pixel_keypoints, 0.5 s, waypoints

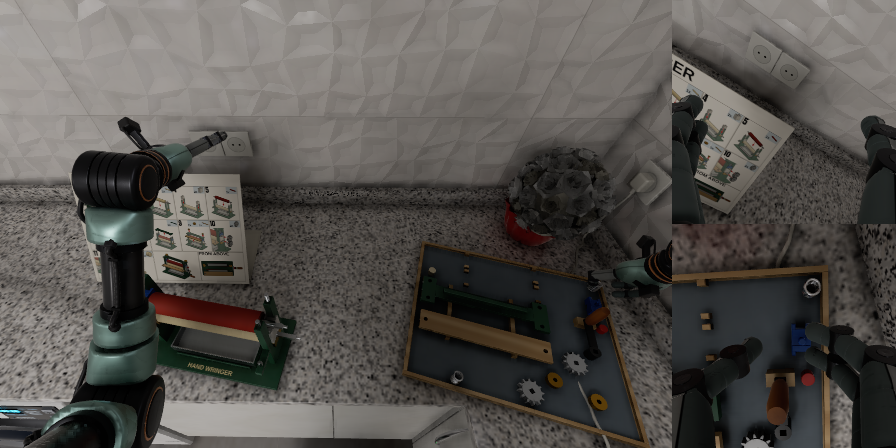R 637 147 736, 8 40 91, 96 22 -18, 35, tips 0 -27 145, 12 26 147, -12 25 147. L -287 -132 610, -7 -33 94, 87 -48 -11, 126, tips 0 75 145, 12 -74 147, -12 -74 147. Base. Head 0 49. Camera 757, 0 -66 -75

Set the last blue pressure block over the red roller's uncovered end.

R817593492760606493790619488t500500500i500500500m500500500 L326412500 B500500500 E499500
